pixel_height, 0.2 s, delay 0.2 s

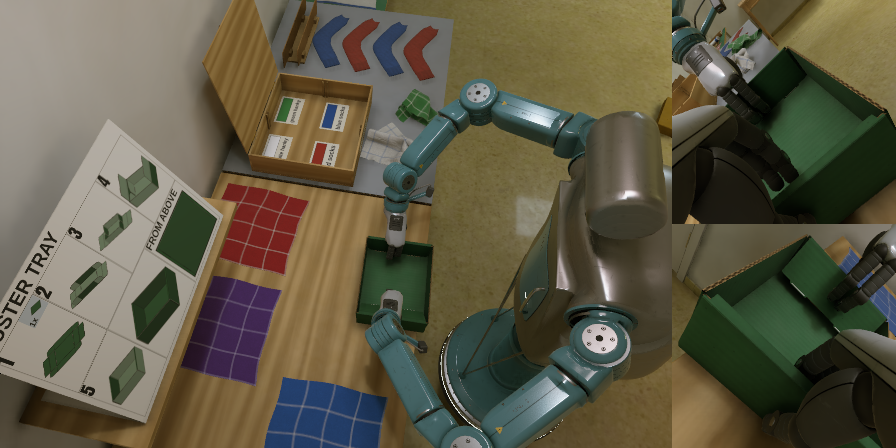R 161 1235 677, 1 100 8, -15 8 -99, 4, tips 16 44 123, 21 63 124, 4 63 124. L 136 1211 466, 2 100 8, -15 9 -98, 30, tips 15 -23 123, 21 -65 124, 4 -70 124. Base. Camera 1256, 0 85 52, 100 0 0

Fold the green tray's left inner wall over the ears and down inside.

R393246016501500499496t501520491i499486495m500495499 L389317024487500501479t501486497i500505499m500504499 B500500500
